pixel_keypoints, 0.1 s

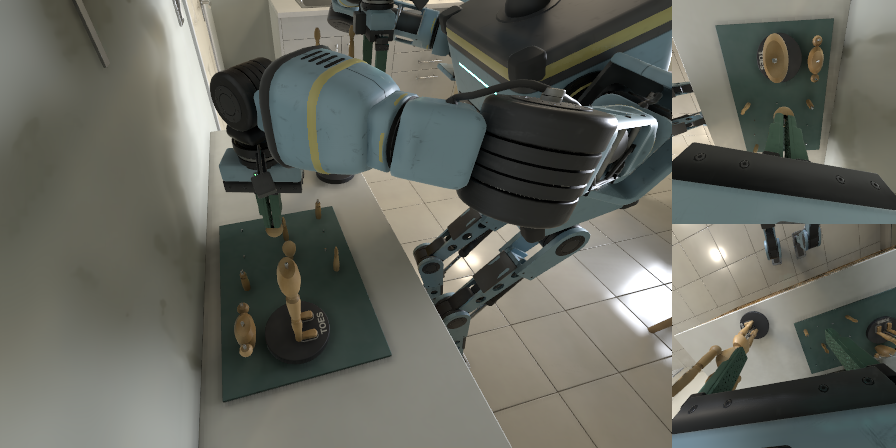R 81 -341 729, 0 72 69, 13 68 -72, 110. L -105 -8 542, -1 72 70, -100 -1 1, 4. Base. Camera 629, 0 -72 -69

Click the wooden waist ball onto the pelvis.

R540176500 L428405406434505420446505421 B500500500
